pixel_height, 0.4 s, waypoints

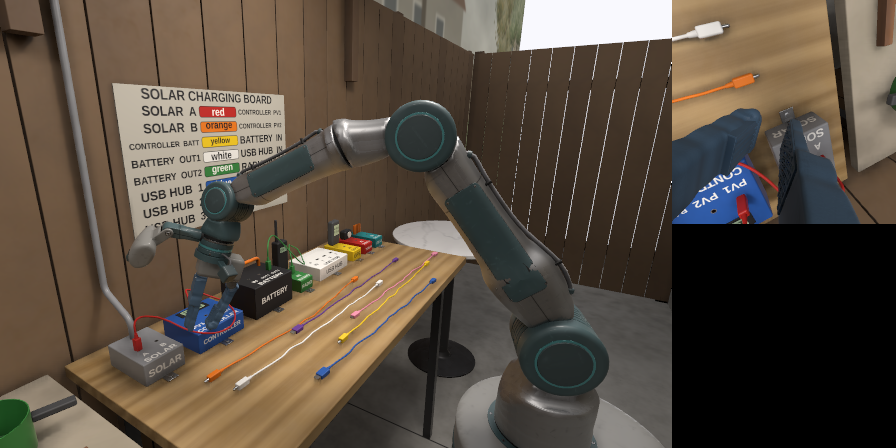R -279 392 678, -30 94 -17, -86 -34 -38, 22. Base. Camera 513, 0 27 96, 100 0 0

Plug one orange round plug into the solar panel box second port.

R193325120506450483500 B500500500
